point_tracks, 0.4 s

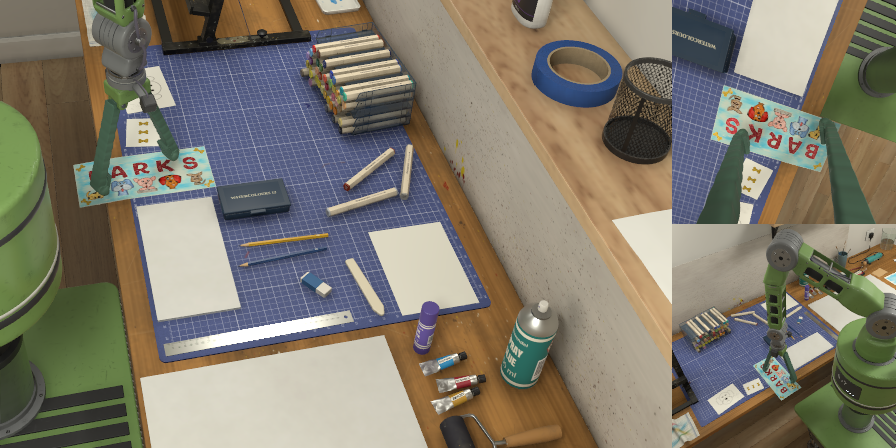R -392 -108 1864, -7 70 71, -73 45 -52, 140. Camera 1306, 8 -70 -71
0: (130.0, 120.5, 1.778)
1: (168.4, 151.3, 1.905)
2: (99.9, 185.5, 1.822)

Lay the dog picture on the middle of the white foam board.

0: (117.1, 120.2, 1.773)
1: (148.0, 146.0, 1.909)
2: (95.0, 191.1, 1.808)
